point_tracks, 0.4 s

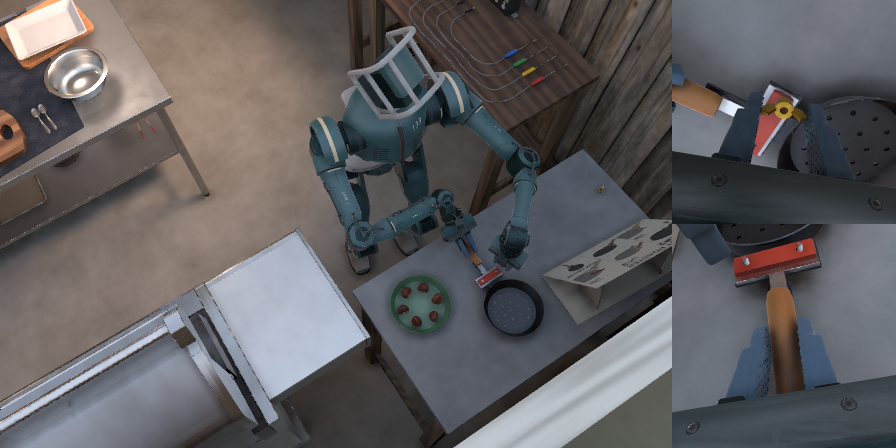R 447 93 2014, 49 85 22, -83 53 -18, 23. L 538 127 1955, 6 41 91, 77 56 -30, 34. Base. Camera 2849, -6 -41 -91
0: (453.5, 220.6, 1.988)
1: (474.6, 247.7, 2.018)
2: (464.4, 254.5, 2.011)
10: (509.3, 248.3, 1.846)
11: (508.8, 267.2, 1.947)
12: (494.4, 257.4, 1.964)
base: (0.000, 0.000, 0.000)

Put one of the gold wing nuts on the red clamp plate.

0: (453.5, 220.7, 1.988)
1: (471.9, 249.6, 2.016)
2: (467.1, 252.8, 2.013)
10: (505.2, 251.8, 1.842)
11: (500.8, 267.5, 1.947)
12: (495.0, 264.5, 1.953)
